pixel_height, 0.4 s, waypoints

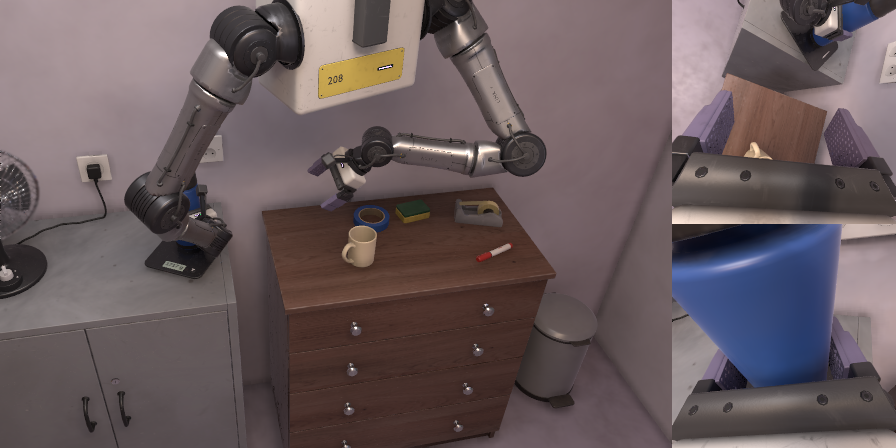R -365 1053 1411, -57 12 81, 82 0 57, 74. L 3 877 1285, -70 71 3, -33 -37 87, 94. Base. Camera 1227, 2 61 79, 100 -4 0

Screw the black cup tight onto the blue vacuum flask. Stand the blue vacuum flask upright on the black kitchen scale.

R185210175499500500490 L322187350 B500500500
